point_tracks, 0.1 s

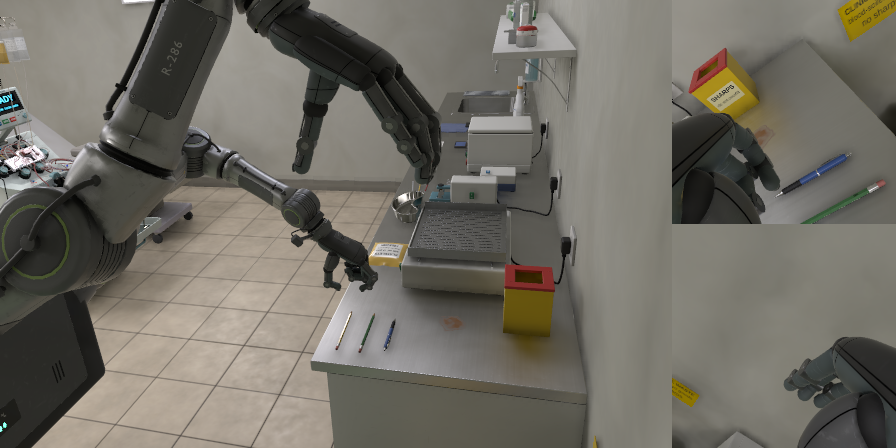R 28 -66 600, 7 92 40, 96 5 -28, 114, tips 18 -13 147, 25 124 148, 5 125 149, -15 125 145, -33 123 122. L 37 170 1415, 7 92 39, -98 -2 22, 27, tips 19 -25 128, 20 -87 129, 7 -52 88, -11 -48 79, -25 -46 71. Camera 1747, -7 -92 -40
0: (354.7, 43.9, 0.552)
1: (301.8, 160.0, 0.619)
2: (424.1, 162.0, 0.581)
3: (0.018, -0.013, 0.147)
4: (0.025, 0.124, 0.148)
5: (0.005, 0.125, 0.149)
6: (-0.015, 0.125, 0.145)
7: (-0.033, 0.123, 0.122)
10: (346.6, 247.6, 1.367)
11: (340.4, 290.0, 1.420)
12: (358.8, 290.8, 1.409)
13: (0.019, -0.025, 0.128)
14: (0.020, -0.087, 0.129)
15: (0.007, -0.052, 0.088)
16: (-0.011, -0.048, 0.079)
17: (-0.025, -0.046, 0.071)

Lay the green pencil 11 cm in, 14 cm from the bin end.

0: (354.6, 44.0, 0.553)
1: (301.9, 160.0, 0.619)
2: (424.1, 161.9, 0.581)
10: (346.0, 247.3, 1.368)
11: (339.7, 289.7, 1.420)
12: (358.3, 290.5, 1.410)
13: (0.019, -0.024, 0.128)
